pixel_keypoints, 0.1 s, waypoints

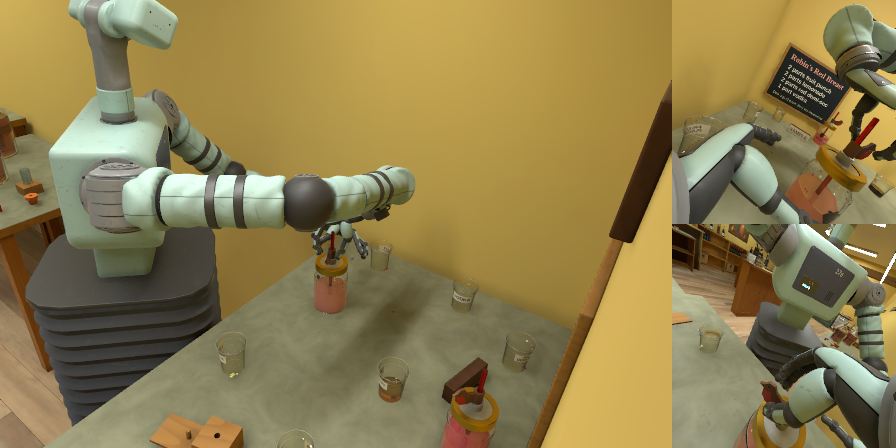R -15 61 1056, -22 95 23, -95 -27 17, 28, tips 13 19 104, 20 60 105, 5 60 105. L 8 66 1189, -21 68 -70, -98 -14 15, 81, tips 13 20 98, 18 -97 101, 4 -100 99. Camera 759, 5 -86 -51

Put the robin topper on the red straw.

R506430474513520472474503479t500476500i500520500m500522500 L507482520478524521518533521t500500500i500497497m500500501
